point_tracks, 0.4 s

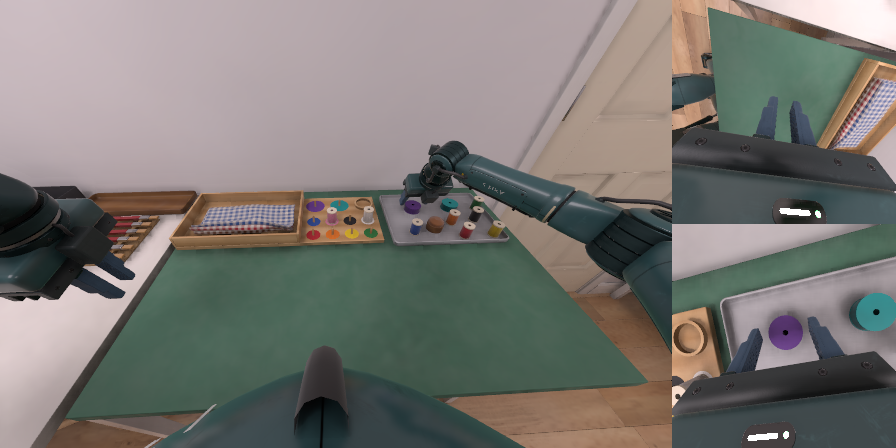R 237 -71 678, -2 32 95, 100 -4 4, 63. L -324 87 331, -1 64 77, -4 -77 64, 18. Base. Camera 437, 0 -75 -66
0: (430.1, 179.4, 0.564)
1: (399.9, 200.0, 0.676)
2: (426.8, 198.9, 0.679)
10: (33.1, 232.2, 0.240)
11: (123.6, 270.1, 0.344)
12: (108.5, 294.3, 0.319)
base: (0.000, 0.000, 0.000)

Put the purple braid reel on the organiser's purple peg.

0: (428.4, 184.8, 0.575)
1: (398.9, 204.2, 0.687)
2: (425.5, 203.1, 0.690)
